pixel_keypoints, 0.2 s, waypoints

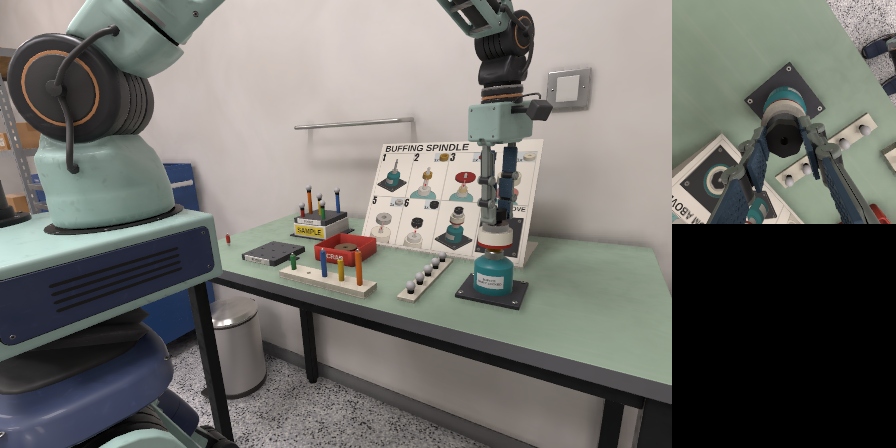R 290 -27 647, 8 96 26, -85 20 -48, 35. Base. Camera 328, -7 -96 -26

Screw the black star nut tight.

R662375501664475482653476521 B500500500
